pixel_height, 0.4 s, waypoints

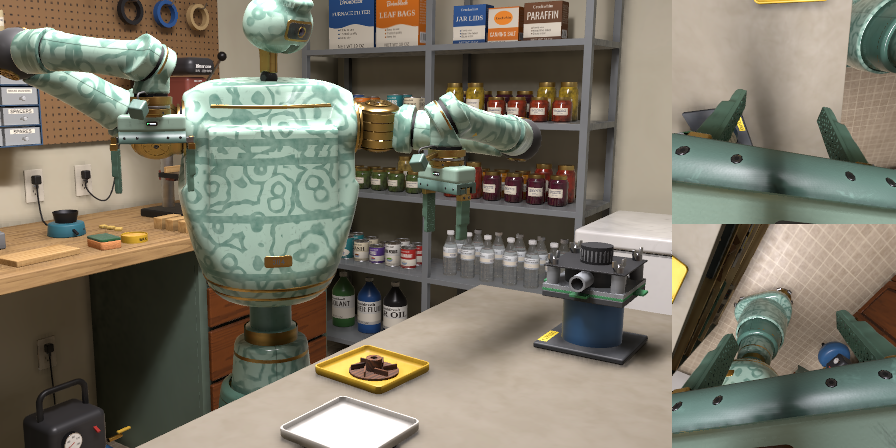R -314 161 1288, 0 100 0, -98 0 -22, 110. L 203 258 1383, 0 100 1, -54 -1 84, 80. Base. Camera 493, 0 18 98, 100 0 0

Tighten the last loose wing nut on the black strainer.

R154184332500500500500 L424231232500491501500 B500500500
